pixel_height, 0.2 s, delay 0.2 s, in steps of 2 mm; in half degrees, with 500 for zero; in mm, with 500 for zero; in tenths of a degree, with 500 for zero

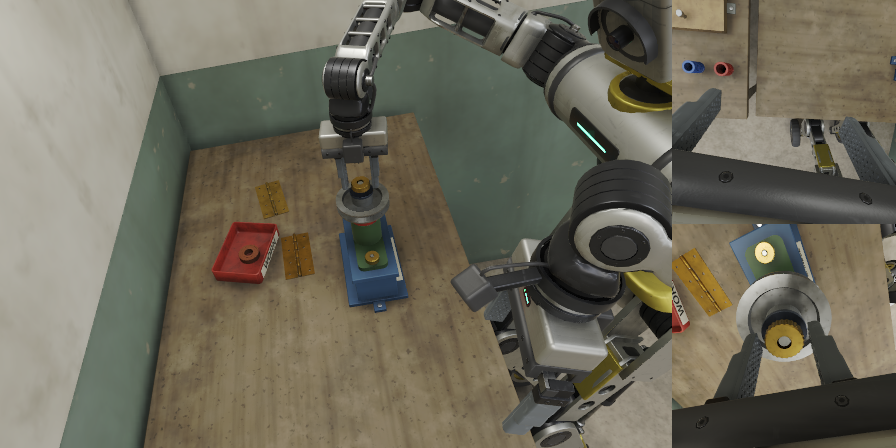R -42 627 716, 0 100 0, 100 0 -7, 44. L 103 480 258, -28 96 1, 5 0 100, 110. Base. Camera 1648, -10 71 70, 99 14 0

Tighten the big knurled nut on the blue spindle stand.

R359181509500454500500 L506362584 B500500500
